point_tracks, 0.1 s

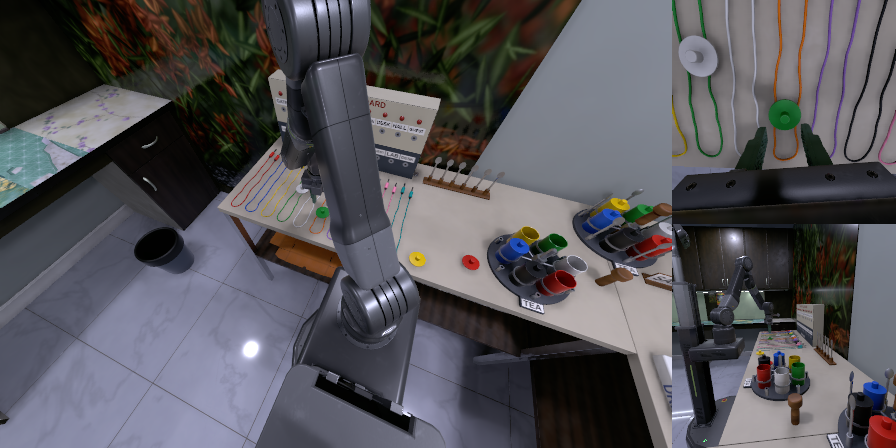R -53 -84 812, 0 57 82, 97 19 -14, 41. Base. Camera 699, 0 -57 -82
0: (318.2, 175.1, 0.713)
1: (312.3, 198.3, 0.816)
2: (328.6, 201.3, 0.807)
base: (0.000, 0.000, 0.000)

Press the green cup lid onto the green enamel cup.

0: (318.8, 175.1, 0.713)
1: (312.7, 198.3, 0.816)
2: (329.0, 201.3, 0.807)
